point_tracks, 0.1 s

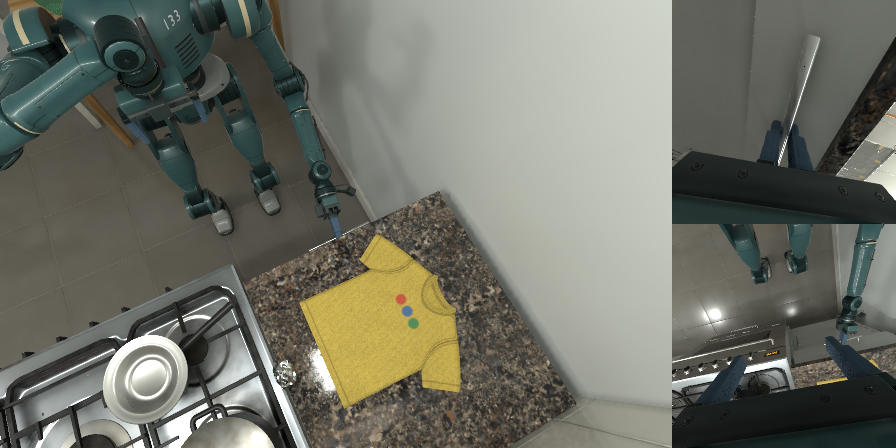R -326 -197 767, -1 35 94, 90 -40 16, 110. L 10 42 1145, 29 95 -13, 11 -17 -98, 12. Base. Camera 1124, 2 -35 -94
0: (146.1, 83.8, 0.655)
1: (141.1, 136.8, 0.756)
2: (203.8, 113.6, 0.778)
10: (326.9, 199.4, 1.160)
11: (338.8, 236.4, 1.129)
12: (337.6, 237.7, 1.160)
base: (0.000, 0.000, 0.000)

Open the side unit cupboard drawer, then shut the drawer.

0: (146.7, 84.5, 0.655)
1: (141.6, 137.3, 0.756)
2: (204.3, 114.1, 0.778)
10: (328.9, 204.2, 1.161)
11: (340.7, 241.6, 1.137)
12: (339.8, 242.3, 1.157)
